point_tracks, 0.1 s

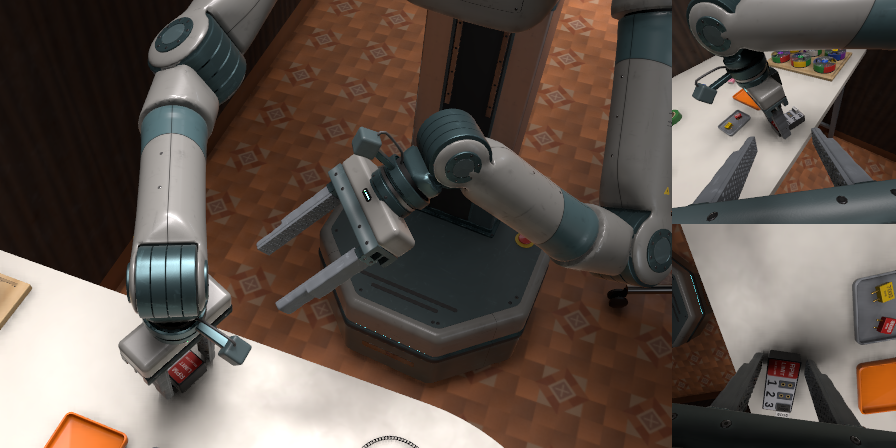R -198 191 923, -12 52 85, -66 59 -45, 62. L -69 60 858, -78 56 29, -32 -75 58, 80. Camera 868, 0 -61 -79
0: (177.9, 333.1, 0.822)
1: (207.7, 347.3, 0.942)
2: (160.6, 390.0, 0.905)
10: (355.3, 217.3, 0.823)
11: (267.6, 240.9, 0.887)
12: (289.8, 305.6, 0.829)

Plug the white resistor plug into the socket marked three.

0: (175.7, 321.1, 0.794)
1: (206.6, 337.3, 0.914)
2: (157.9, 380.9, 0.877)
10: (355.5, 217.3, 0.823)
11: (267.7, 240.9, 0.887)
12: (289.8, 305.5, 0.829)
